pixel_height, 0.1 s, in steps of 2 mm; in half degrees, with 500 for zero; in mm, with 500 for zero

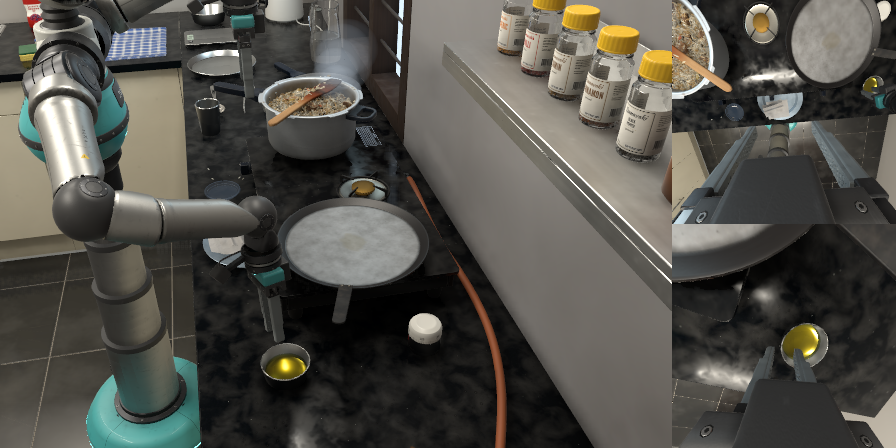R -116 830 852, 8 99 -14, 49 -16 -85, 28. L -177 501 1199, 0 100 0, 21 0 -98, 80. Camera 1807, 0 57 82, 100 1 0

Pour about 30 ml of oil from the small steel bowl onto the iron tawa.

R274335481 L246081653
